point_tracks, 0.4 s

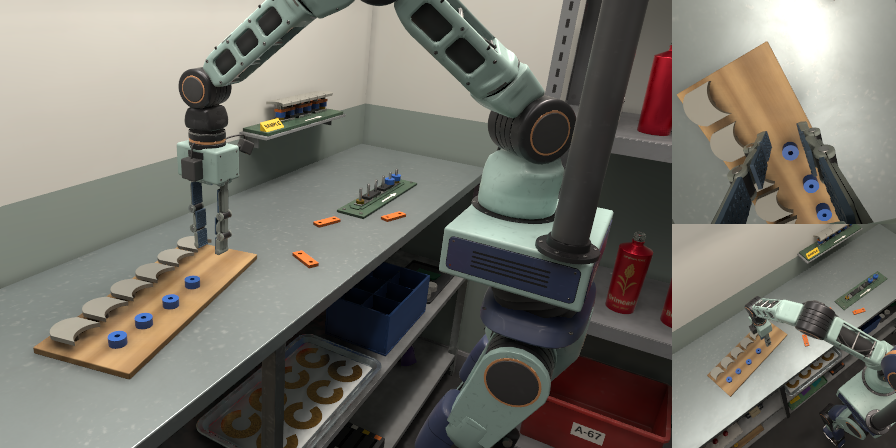R -234 28 1053, -5 92 39, 86 24 -45, 38. Base. Camera 531, 6 -92 -38
0: (207.8, 176.7, 1.007)
1: (198.4, 233.9, 1.066)
2: (222.0, 241.7, 1.040)
base: (0.000, 0.000, 0.000)

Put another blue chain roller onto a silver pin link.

0: (187.9, 194.8, 0.977)
1: (178.9, 252.6, 1.036)
2: (202.7, 261.2, 1.010)
